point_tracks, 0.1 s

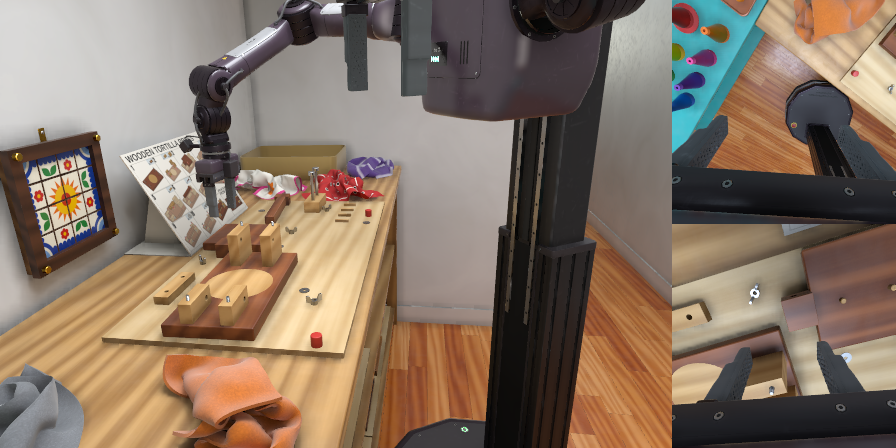R -269 -39 1123, 4 95 32, 35 -31 88, 64. L 44 -136 448, 4 95 32, -35 -29 89, 110. Base. Camera 1279, -4 -95 -32
0: (215.9, 156.4, 1.085)
1: (211.6, 211.7, 1.086)
2: (231.6, 201.7, 1.161)
10: (379.7, -65.5, 0.410)
11: (354.9, 78.1, 0.506)
12: (415.8, 80.3, 0.390)
base: (0.000, 0.000, 0.000)

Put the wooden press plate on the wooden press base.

0: (217.5, 168.5, 1.117)
1: (215.5, 222.3, 1.117)
2: (230.7, 211.6, 1.195)
10: (379.2, -66.0, 0.409)
11: (354.4, 77.7, 0.506)
12: (415.2, 79.9, 0.390)
